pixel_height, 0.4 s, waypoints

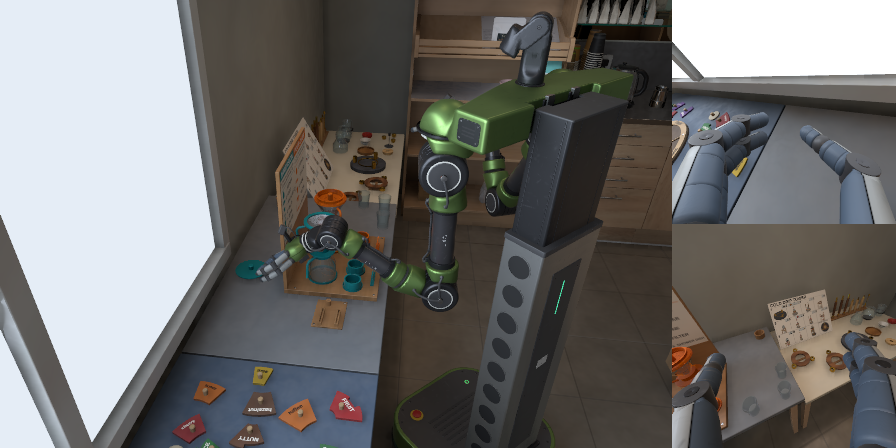R 316 678 1828, -82 34 46, 49 0 87, 126, tips 0 -75 146, 12 74 147, -12 74 147. L -213 874 1176, -83 44 -34, -19 34 92, 34, tips 0 26 146, 12 -25 146, -12 -25 147. Base. Camera 1075, 0 52 85, 100 1 0

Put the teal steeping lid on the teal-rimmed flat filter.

R422122397t500500500i500500500 L246288155500539499499t500499500i500501500m500501500 B500500500
